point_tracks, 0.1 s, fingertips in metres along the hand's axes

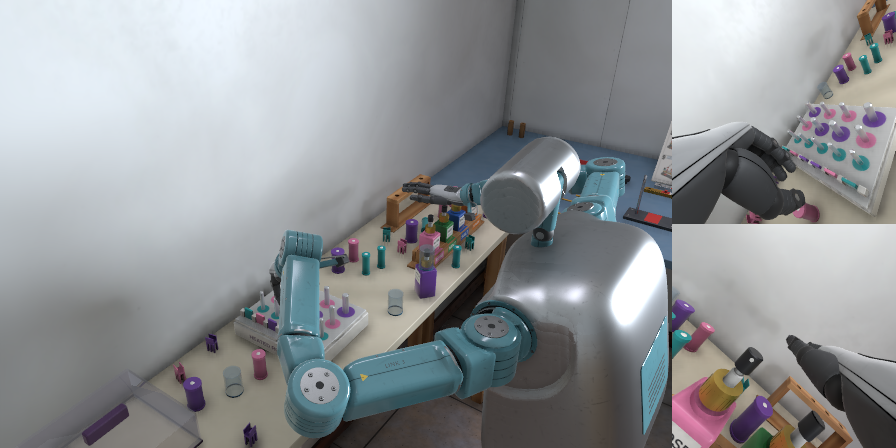R 264 -26 1769, -35 63 69, -71 -66 24, 29, tips 56 104 74, 27 143 97, 4 153 102. L -98 166 1280, 2 86 51, 50 43 -75, 22, tips 16 -28 125, 24 -65 126, 6 -65 125. Base. Camera 1784, -2 -86 -50
0: (446.7, 186.1, 1.686)
1: (433.2, 219.6, 1.763)
2: (420.4, 208.3, 1.775)
3 thumb: (0.056, 0.104, 0.074)
4 index: (0.027, 0.143, 0.097)
5 middle: (0.004, 0.153, 0.102)
10: (284.4, 254.5, 1.219)
11: (292.4, 308.1, 1.264)
12: (283.5, 297.4, 1.295)
13 thumb: (0.016, -0.028, 0.125)
14 index: (0.024, -0.065, 0.126)
15 middle: (0.006, -0.065, 0.125)
base: (0.000, 0.000, 0.000)

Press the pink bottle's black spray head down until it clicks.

0: (443.6, 183.3, 1.664)
1: (429.8, 217.3, 1.742)
2: (417.0, 205.9, 1.753)
10: (284.3, 254.7, 1.219)
11: (292.3, 308.2, 1.264)
12: (283.5, 297.6, 1.296)
